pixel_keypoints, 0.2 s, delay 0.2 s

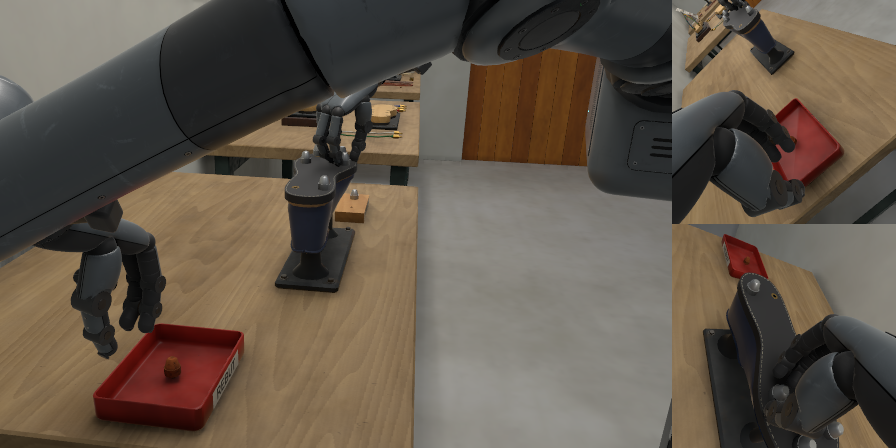R 16 -119 1031, -3 94 34, -78 19 -60, 25, tips 17 26 123, 25 68 125, 6 68 124, -13 40 66. L -194 95 548, -2 94 34, -27 32 -91, 30, tips 17 -24 123, 26 -70 125, 6 -70 125, -13 -40 67. Base. Camera 416, 2 -94 -34

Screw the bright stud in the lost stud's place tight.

R511289503514391510503399494t500500500i500500500m500500500r500500500 L274466502270674498305633505t500500500i500500500m500500500r500500500 B500500500
